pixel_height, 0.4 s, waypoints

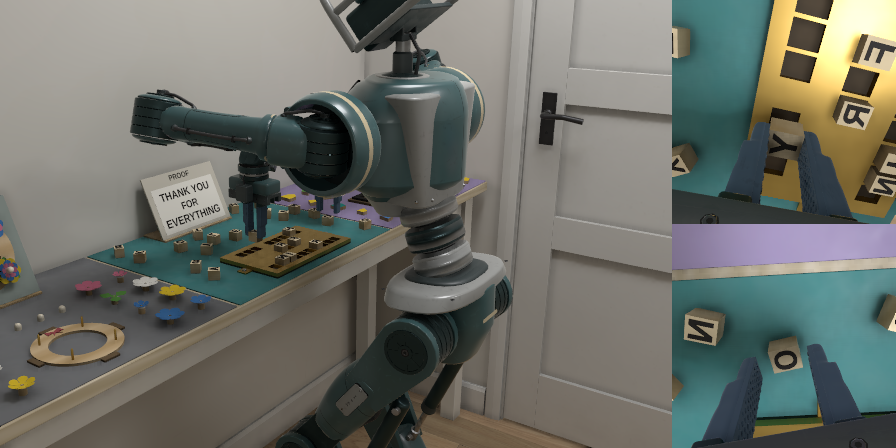R -17 564 1848, 0 100 0, 91 -1 -42, 36. L -176 555 1636, -1 100 0, 82 0 -57, 23. Base. Camera 609, 0 31 95, 100 0 0

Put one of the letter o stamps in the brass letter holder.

R327207042500500500500 L254231052500500500490 B500500500
